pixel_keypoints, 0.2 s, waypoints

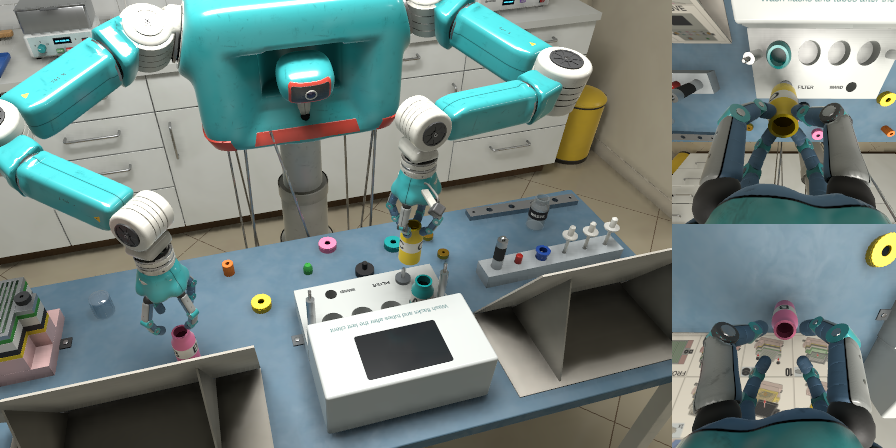R -279 158 913, 2 76 65, 86 32 -40, 50, tips 0 -32 123, 31 0 123, 0 31 123, -31 0 123. L 139 4 966, 2 75 66, -51 57 -64, 25, tips 0 20 122, 20 0 122, 0 -19 122, -18 0 122. Base. Camera 838, -2 -76 -65

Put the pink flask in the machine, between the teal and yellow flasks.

R322561500323622501355648499t500500500i500500499m500500499r500500499 L561442479553529485562514476t500481490i474501485m500527484r526501485 B500500500
